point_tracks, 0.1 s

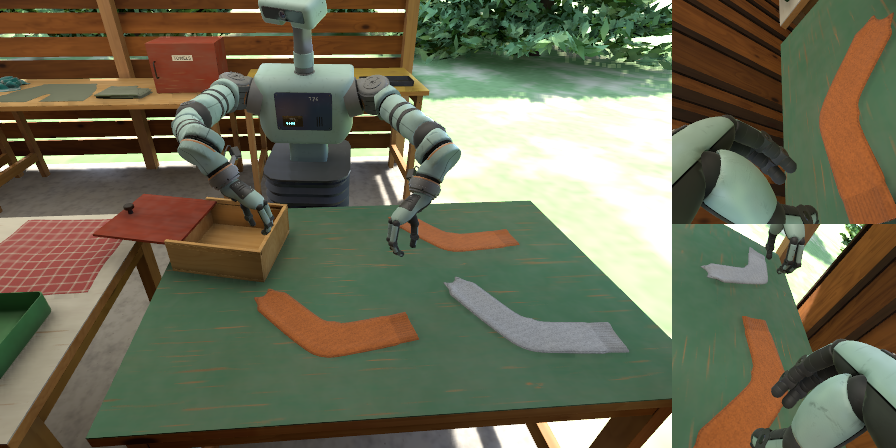R -170 3 827, 8 76 64, 83 31 -47, 29, tips 13 18 104, 18 60 105, 4 60 105. L 148 48 794, 14 92 37, 81 -32 50, 30, tips 13 -18 104, 18 -61 105, 4 -61 105. Base. Camera 670, 0 -84 -55
0: (245.8, 178.8, 0.750)
1: (250.3, 220.7, 0.839)
2: (266.5, 227.7, 0.816)
3: (0.013, 0.018, 0.104)
4: (0.018, 0.060, 0.105)
5: (0.004, 0.060, 0.105)
10: (400.3, 192.2, 0.750)
11: (412.6, 241.5, 0.807)
12: (395.7, 249.9, 0.782)
13: (0.013, -0.018, 0.104)
14: (0.018, -0.061, 0.105)
15: (0.004, -0.061, 0.105)
base: (0.000, 0.000, 0.000)

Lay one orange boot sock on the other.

0: (247.5, 188.2, 0.761)
1: (251.4, 228.5, 0.850)
2: (267.8, 235.6, 0.827)
10: (399.5, 201.6, 0.760)
11: (411.7, 249.6, 0.818)
12: (395.0, 258.2, 0.793)
13: (0.013, -0.017, 0.104)
